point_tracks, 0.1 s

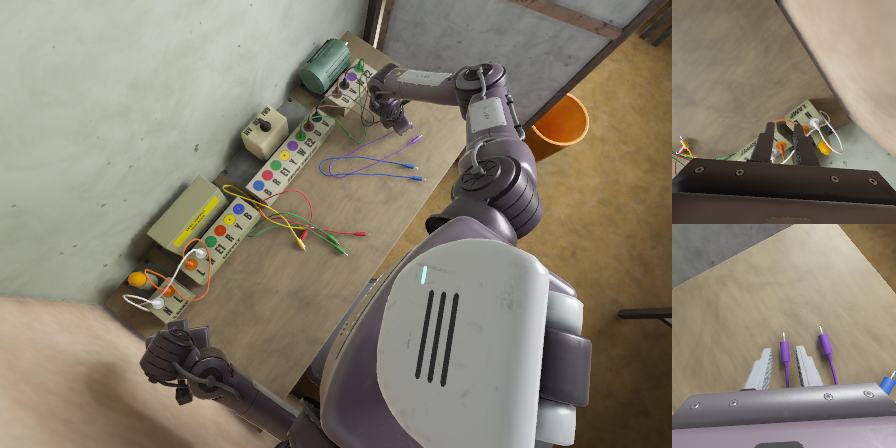R 215 -320 1219, 41 0 91, 46 86 -21, 30. L -324 244 840, -21 13 97, -97 12 -23, 24. Base. Camera 1939, 5 -25 -97
0: (392.6, 112.0, 1.110)
1: (398.9, 115.8, 1.225)
2: (406.8, 128.6, 1.214)
10: (176.5, 344.7, 0.723)
11: (176.0, 336.8, 0.835)
12: (197.1, 333.2, 0.845)
base: (0.000, 0.000, 0.000)

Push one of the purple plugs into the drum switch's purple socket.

0: (392.7, 114.1, 1.121)
1: (398.9, 117.5, 1.236)
2: (406.8, 130.2, 1.226)
10: (176.3, 344.8, 0.724)
11: (175.8, 336.8, 0.835)
12: (197.0, 333.2, 0.845)
